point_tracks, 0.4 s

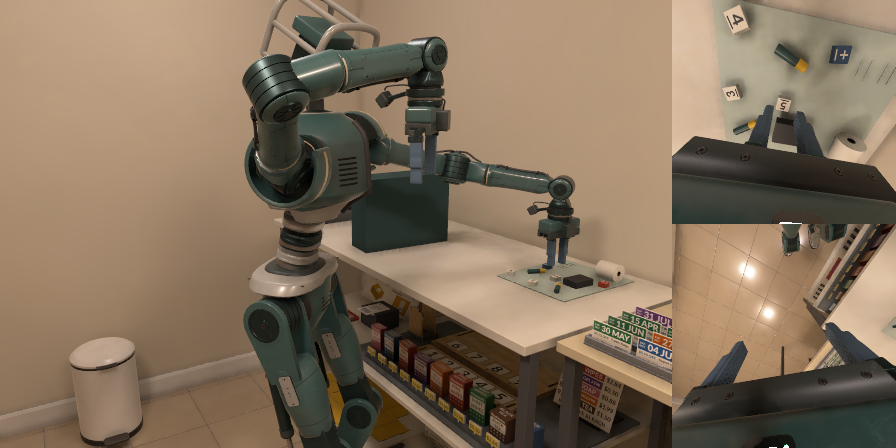R 163 -97 1048, 2 97 24, 36 -23 90, 110. L 622 103 1585, 2 97 24, 90 -12 41, 30. Base. Camera 562, -2 -97 -24
0: (423.9, 105.4, 1.019)
1: (414.6, 176.6, 0.990)
2: (429.6, 166.1, 1.107)
10: (558.6, 218.0, 1.556)
11: (562.0, 258.1, 1.595)
12: (548.8, 260.7, 1.574)
base: (0.000, 0.000, 0.000)

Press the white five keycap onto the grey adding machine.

0: (423.9, 105.4, 1.019)
1: (414.6, 176.6, 0.990)
2: (429.6, 166.0, 1.107)
10: (558.2, 221.1, 1.559)
11: (561.7, 261.1, 1.598)
12: (548.4, 263.6, 1.578)
